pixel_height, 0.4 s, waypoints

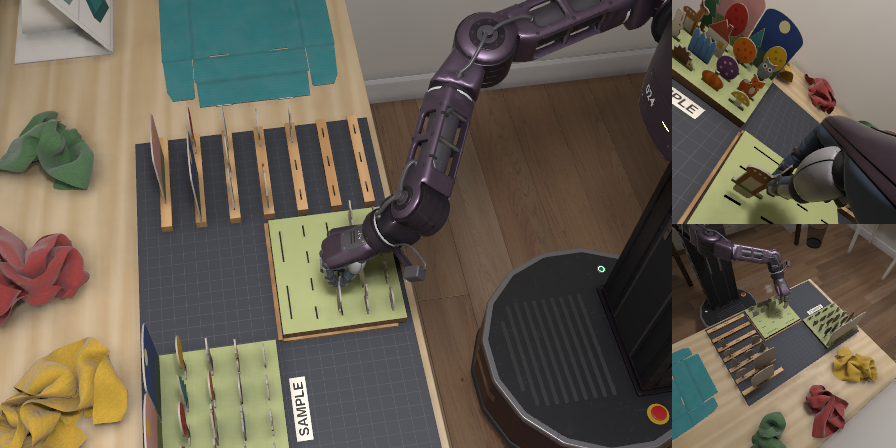R 6 1107 639, -7 100 0, -100 -7 -4, 0, tips 13 35 105, 14 46 106, 6 37 58, -8 35 51, -18 34 46. Base. Camera 1206, 0 83 56, 100 0 0

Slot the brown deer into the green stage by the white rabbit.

R339281095499499499501t501507498i501494498m500500501r500500500l500500500 B500500500
